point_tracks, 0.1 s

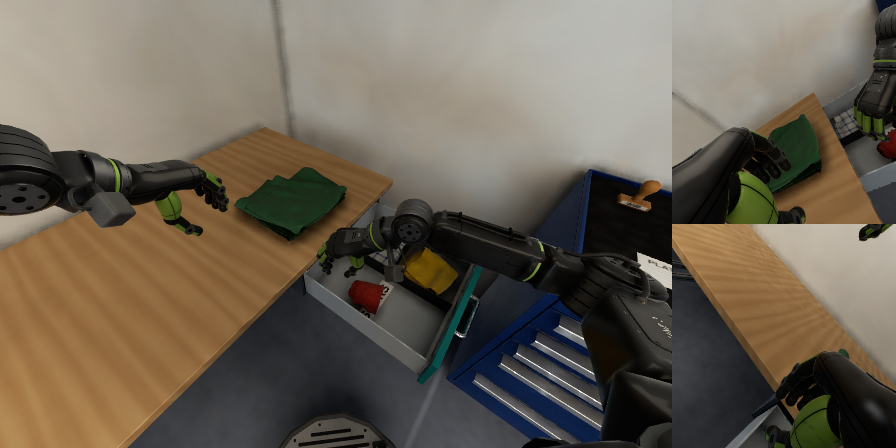R 5 109 590, -13 66 74, -97 -25 5, 29, tips 15 25 124, 21 69 125, 4 69 125, -13 70 122, -28 72 110. L -219 -13 436, 10 56 82, -48 75 -45, 40, tips 15 -19 124, 21 -74 125, 4 -74 125, -13 -75 122, -27 -77 109. Base. Head -6 46. Camera 1403, 0 -70 -72
0: (345.8, 237.9, 0.502)
1: (347.5, 272.7, 0.589)
2: (327.0, 267.2, 0.592)
3: (0.015, 0.025, 0.124)
4: (0.021, 0.069, 0.125)
5: (0.004, 0.069, 0.125)
6: (-0.013, 0.070, 0.122)
7: (-0.028, 0.072, 0.110)
10: (160.3, 162.6, 0.337)
11: (194.3, 228.7, 0.422)
12: (219.0, 202.8, 0.449)
13: (0.015, -0.019, 0.124)
14: (0.021, -0.074, 0.125)
15: (0.004, -0.074, 0.125)
16: (-0.013, -0.075, 0.122)
17: (-0.027, -0.077, 0.109)
base: (0.000, 0.000, 0.000)
head: (-0.099, 0.800)

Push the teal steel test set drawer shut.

0: (349.8, 238.7, 0.501)
1: (350.5, 273.3, 0.588)
2: (330.1, 267.1, 0.591)
6: (-0.013, 0.069, 0.122)
7: (-0.027, 0.071, 0.110)
10: (160.4, 162.7, 0.338)
11: (194.2, 228.7, 0.423)
12: (218.9, 202.9, 0.450)
13: (0.015, -0.020, 0.124)
16: (-0.013, -0.074, 0.122)
17: (-0.027, -0.076, 0.109)
head: (-0.097, 0.800)
